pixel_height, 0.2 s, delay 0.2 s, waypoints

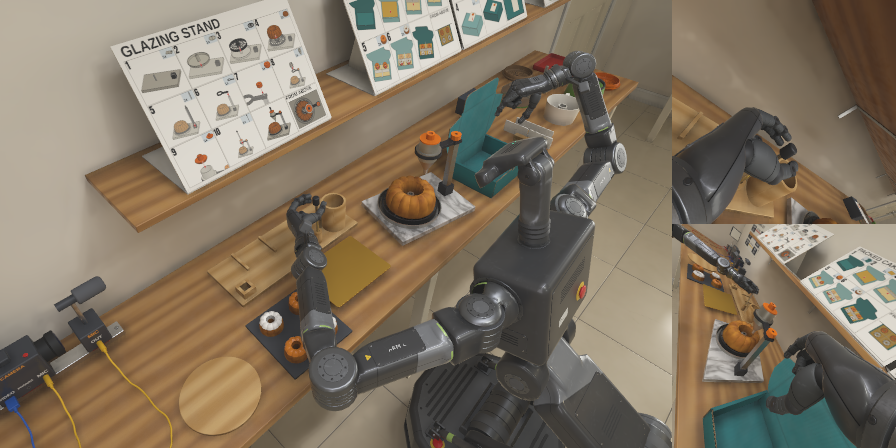R 526 697 1199, -34 94 -2, -94 -34 -8, 46, tips 14 5 124, 15 88 125, 7 44 74, -10 40 66, -21 39 60. L -59 818 942, 50 0 87, 87 -3 -50, 32, tips 15 -21 125, 24 -68 125, 6 -69 125, -10 -40 66, -22 -39 59. Base. Camera 987, 0 69 72, 100 0 0

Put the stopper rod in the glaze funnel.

R509115290500499499501t500500500i500501500m500500500r500499499l500500500 L313201168500500501486t500492500i500508500m500507500r500500499l500500499 B500499500
